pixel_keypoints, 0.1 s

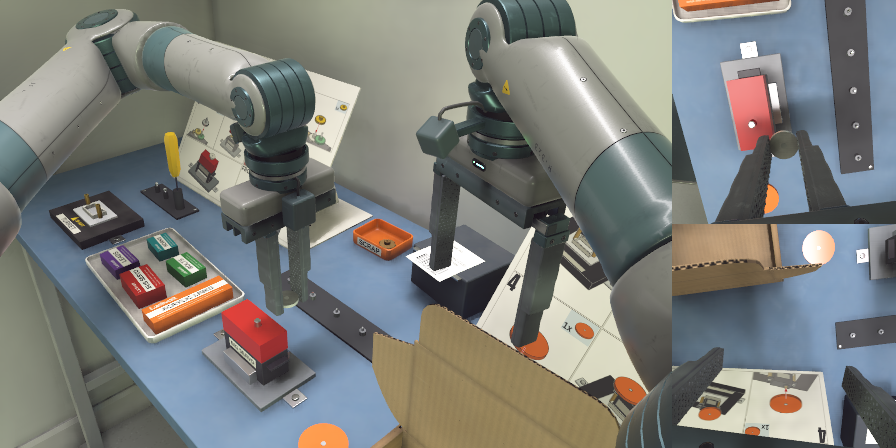R 150 71 620, 0 86 52, -45 -46 77, 128. L -61 91 745, 1 85 53, 74 -36 57, 28. Base. Camera 583, 0 -85 -52

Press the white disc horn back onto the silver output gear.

R657448501 L415493494428610484415621505 B500500500
